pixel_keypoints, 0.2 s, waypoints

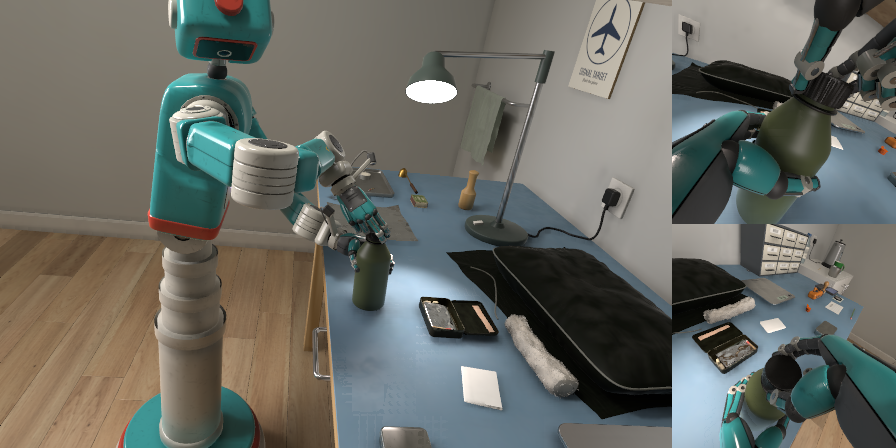R 73 13 794, 44 72 54, 31 44 -84, 25, tips 2 15 80, 18 47 83, 6 53 83, -7 28 37, -14 27 34. L 67 75 815, 26 64 -72, -96 8 -28, 51, tips 10 0 82, 15 -61 83, 4 -61 83, -7 -62 80, -16 -62 71. Camera 481, 12 -90 -42

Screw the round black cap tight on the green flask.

R510432502536506496544521503t500499500i500501500m501501500r500500500l500499500 L517498503524565507552561503t506449479i498526498m500515498r500508500l500502501
